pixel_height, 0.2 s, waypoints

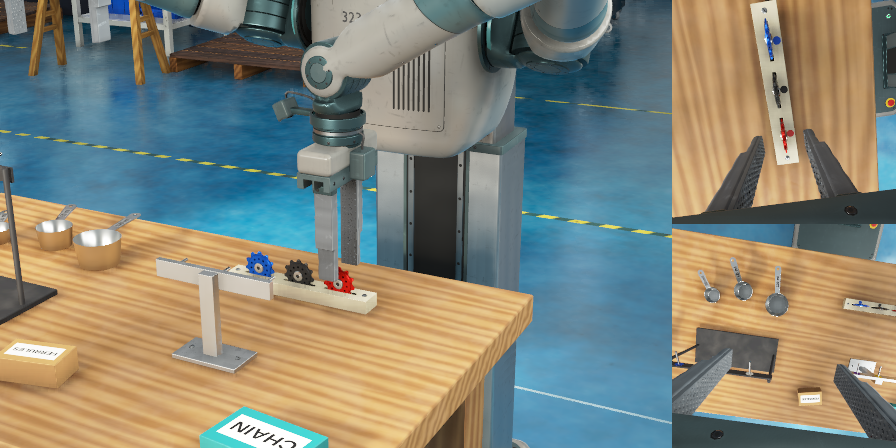R -358 256 1397, 0 100 0, 88 0 -48, 128. L -5 554 1322, 0 100 0, 48 0 88, 50. Camera 612, -1 35 94, 100 2 0

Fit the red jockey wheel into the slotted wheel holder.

R057027356500500500500 L338236094500500500525
